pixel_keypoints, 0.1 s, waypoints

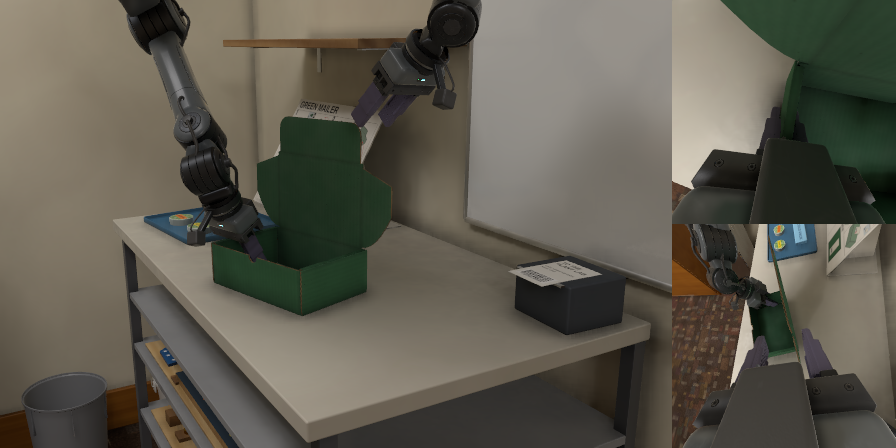R 61 -171 1116, -50 57 65, 74 -10 66, 50. L -152 67 1320, 34 75 56, 72 18 -67, 13. Base. Camera 422, -1 -97 -25

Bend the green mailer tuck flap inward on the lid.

R573276524515354522545353522 L390484500423558503415553499
